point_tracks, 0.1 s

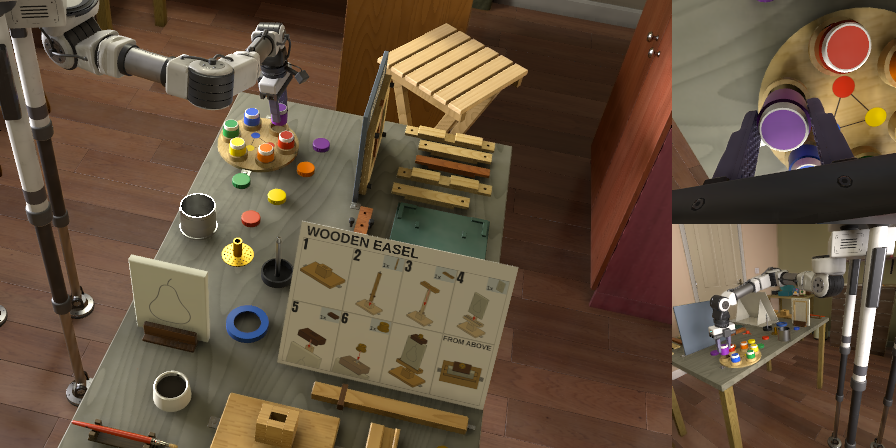R -147 -290 2227, 5 74 67, -32 65 -69, 41. Base. Camera 1452, 8 -70 -71
0: (273.7, 72.1, 2.147)
1: (282.8, 105.0, 2.249)
2: (274.1, 118.2, 2.206)
base: (0.000, 0.000, 0.000)

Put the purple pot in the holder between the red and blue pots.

0: (273.6, 73.8, 2.150)
1: (282.4, 106.9, 2.251)
2: (274.3, 119.3, 2.211)
